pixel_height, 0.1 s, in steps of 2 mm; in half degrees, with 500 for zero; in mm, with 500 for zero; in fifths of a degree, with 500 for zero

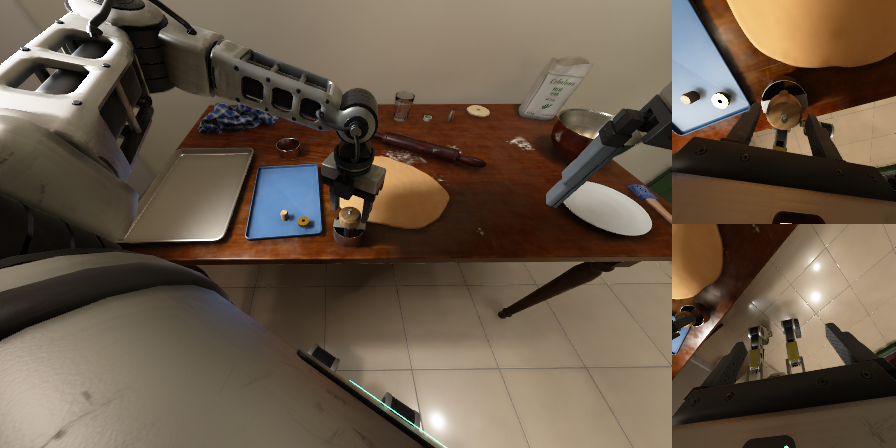R 293 169 145, 0 100 0, 86 0 -51, 110. L 31 371 331, 0 100 0, 87 0 -49, 62. Head 30 52. Camera 1223, 0 78 62, 100 0 0

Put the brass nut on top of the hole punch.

R629214527 L344200439 E499500
